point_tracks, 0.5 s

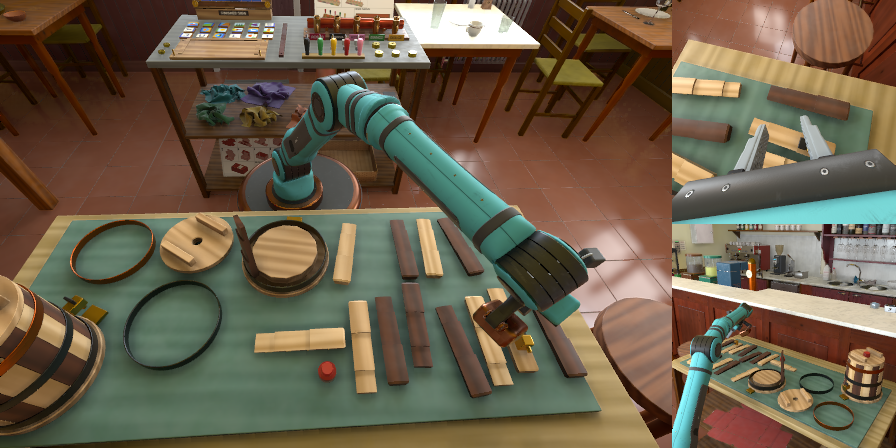R 379 144 598, 49 36 79, 51 61 -60, 45. Base. Camera 661, 3 -64 -76
0: (535.8, 285.8, 0.503)
1: (520.1, 286.3, 0.617)
2: (550.8, 312.3, 0.578)
base: (0.000, 0.000, 0.000)

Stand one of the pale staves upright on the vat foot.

0: (553.5, 257.3, 0.529)
1: (517.2, 262.3, 0.651)
2: (552.3, 276.2, 0.625)
